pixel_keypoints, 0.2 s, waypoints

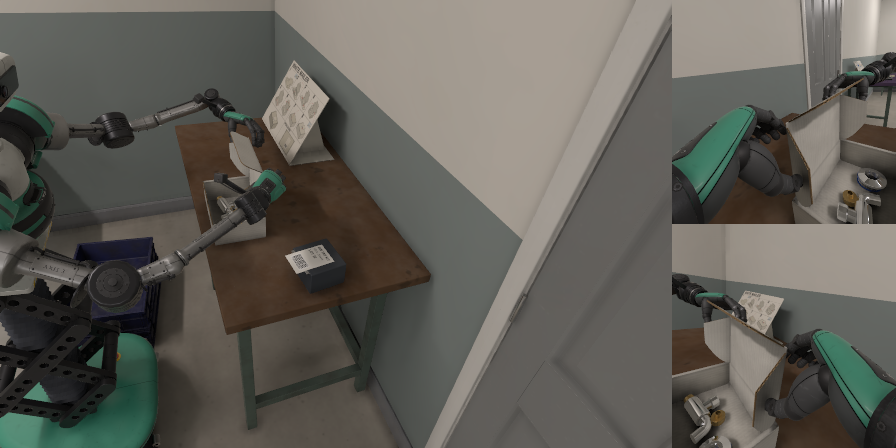R -214 -104 1225, -30 13 95, 56 -78 28, 62, tips 15 8 124, 21 84 125, 4 85 126, -13 85 121, -27 89 109. L -297 -256 1400, 19 98 -7, -89 20 40, 62, tips 14 -8 124, 21 -85 125, 4 -85 126, -13 -86 121, -28 -87 110. Base. Camera 1771, 8 -78 -63

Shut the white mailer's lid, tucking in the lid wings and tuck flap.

R424425510412454511426425508t500501500i500500500m500500500r500500500l500501500 L400335486396394489418382485t500500500i500500500m500499500r500499500l500500500 B500500500
